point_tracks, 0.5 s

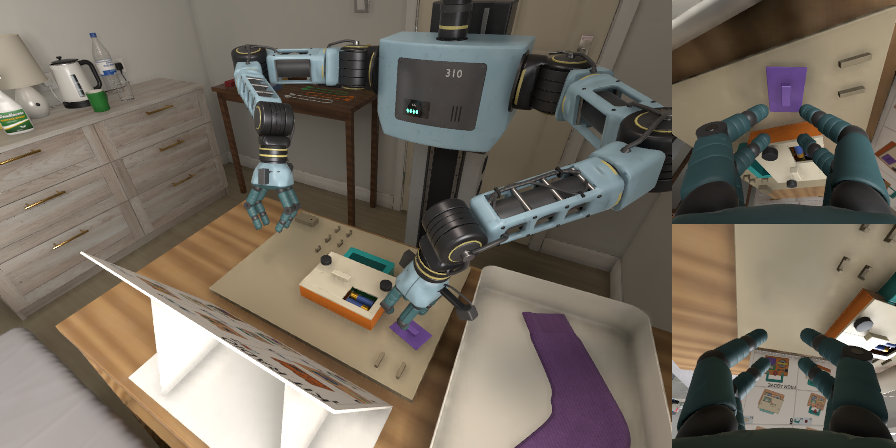R -141 -3 760, -6 96 26, 96 13 -25, 33, tips 18 -25 131, 19 25 131, -19 24 131, -19 -24 131. L 129 155 623, -13 66 74, -77 41 -50, 31, tips 19 23 131, 19 -24 131, -19 -24 131, -19 23 131. Base. Camera 563, -4 -81 -59
0: (272.2, 167.3, 0.728)
1: (260.6, 220.2, 0.766)
2: (282.6, 223.2, 0.753)
3: (0.018, -0.025, 0.131)
4: (0.019, 0.025, 0.131)
5: (-0.019, 0.024, 0.131)
6: (-0.019, -0.024, 0.131)
10: (427.6, 271.7, 0.534)
11: (396.2, 315.6, 0.611)
12: (414.8, 300.6, 0.636)
13: (0.019, 0.023, 0.131)
14: (0.019, -0.024, 0.131)
15: (-0.019, -0.024, 0.131)
16: (-0.019, 0.023, 0.131)
base: (0.000, 0.000, 0.000)

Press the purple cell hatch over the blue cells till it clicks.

0: (272.1, 167.4, 0.728)
1: (260.6, 220.3, 0.766)
2: (282.5, 223.3, 0.753)
10: (424.1, 284.4, 0.550)
11: (398.6, 321.7, 0.633)
12: (408.0, 314.1, 0.646)
13: (0.019, 0.015, 0.130)
14: (0.019, -0.014, 0.130)
15: (-0.019, -0.013, 0.130)
16: (-0.019, 0.013, 0.130)
